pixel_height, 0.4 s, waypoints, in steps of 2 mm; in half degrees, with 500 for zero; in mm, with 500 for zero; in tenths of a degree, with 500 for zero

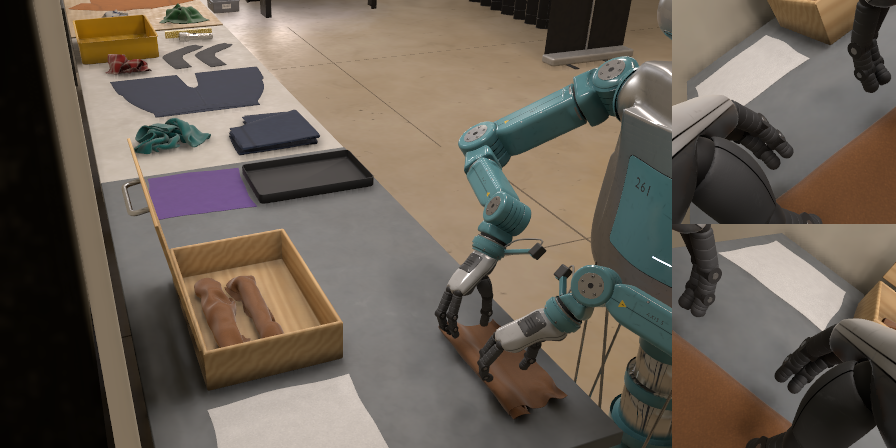R 250 828 1100, 7 98 -19, -89 -2 -46, 55, tips 15 12 124, 21 82 126, 4 82 125. L 295 829 981, -7 98 20, 96 2 27, 55, tips 15 -12 124, 22 -82 125, 4 -82 125. Base. Camera 1736, 0 48 87, 100 0 0

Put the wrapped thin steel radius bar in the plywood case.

R464344432500500500501t500500500i500500500m500500500 L499385432500500500501t500500500i500500500m500500500 B500500500
